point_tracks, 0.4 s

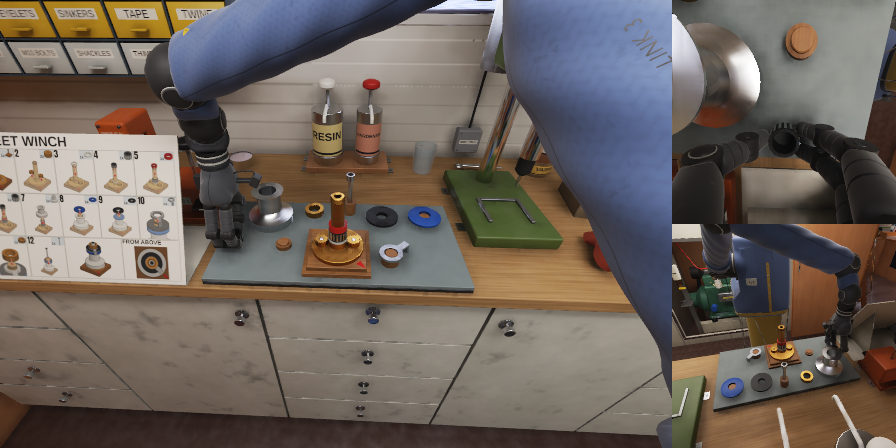R -237 22 699, 0 78 62, -5 62 -78, 32, tips 0 -30 176, 15 24 177, -15 25 178. Camera 500, 0 -77 -63
0: (220.8, 188.3, 0.624)
1: (236.3, 225.5, 0.719)
2: (229.3, 239.9, 0.679)
3: (0.000, -0.030, 0.176)
4: (0.015, 0.024, 0.177)
5: (-0.015, 0.025, 0.178)

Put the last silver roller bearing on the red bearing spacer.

0: (221.6, 181.3, 0.613)
1: (236.2, 222.3, 0.701)
2: (231.3, 232.2, 0.673)
3: (0.000, -0.015, 0.172)
4: (0.015, 0.016, 0.174)
5: (-0.015, 0.015, 0.174)
